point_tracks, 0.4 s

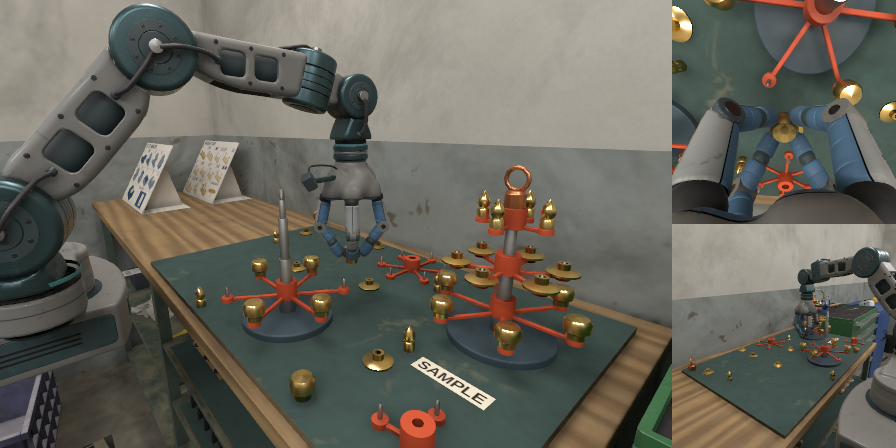R 29 43 670, 2 96 27, 1 -27 96, 25, tips 0 -22 156, 22 0 157, 0 22 157, -22 0 157. Base. Camera 339, -1 -96 -26
0: (350.0, 181.8, 0.638)
1: (351.2, 250.7, 0.649)
2: (350.4, 242.7, 0.692)
3: (0.000, -0.022, 0.156)
4: (0.022, 0.000, 0.157)
5: (0.000, 0.022, 0.157)
6: (-0.022, 0.000, 0.157)
base: (0.000, 0.000, 0.000)

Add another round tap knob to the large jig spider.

0: (342.5, 189.6, 0.596)
1: (343.6, 261.3, 0.615)
2: (343.5, 255.0, 0.644)
3: (0.000, -0.010, 0.150)
4: (0.000, 0.000, 0.146)
5: (0.000, 0.002, 0.146)
6: (0.000, 0.000, 0.145)
